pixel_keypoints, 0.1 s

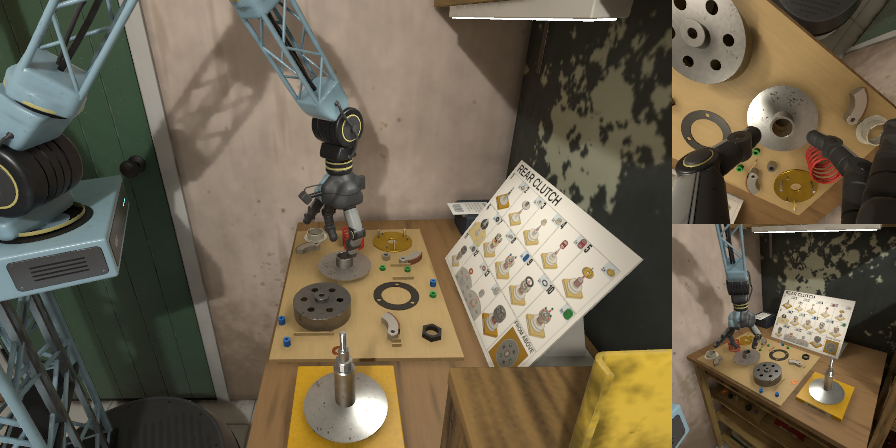R 14 39 967, 4 89 46, -51 -38 78, 61, tips 0 -43 176, 30 125 157, 0 41 178, -30 125 157. Camera 570, -4 -89 -46

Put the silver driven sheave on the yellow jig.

R503459503515538500496515505t500500500i500500500m500500500r500500500
